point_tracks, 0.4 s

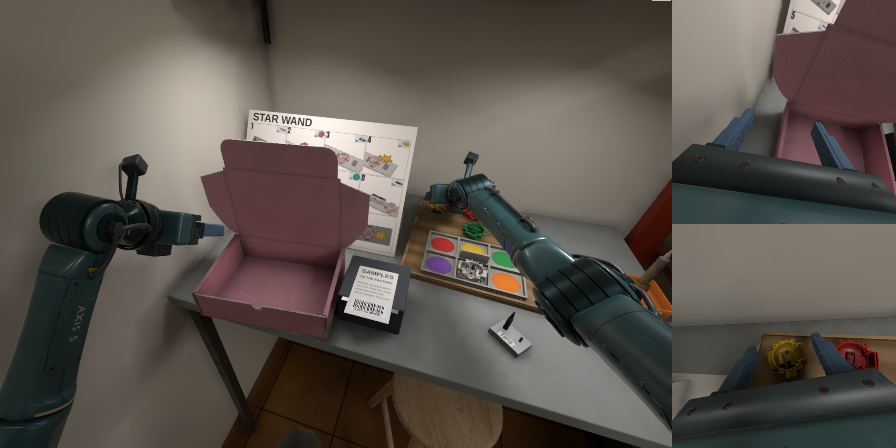R 295 -72 826, 7 -3 100, 100 6 -7, 74. L -257 6 552, 13 4 99, 98 11 -14, 80. Base. Head -6 38. Camera 1328, 0 -79 -62
0: (457.5, 193.5, 0.706)
1: (425.4, 195.8, 0.829)
2: (460.6, 197.7, 0.822)
10: (144.4, 224.0, 0.433)
11: (219.6, 229.5, 0.545)
12: (169.4, 223.3, 0.558)
base: (0.000, 0.000, 0.000)
head: (-0.106, 0.663)

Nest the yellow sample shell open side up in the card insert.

0: (454.9, 201.2, 0.718)
1: (423.7, 202.2, 0.841)
2: (458.3, 204.2, 0.834)
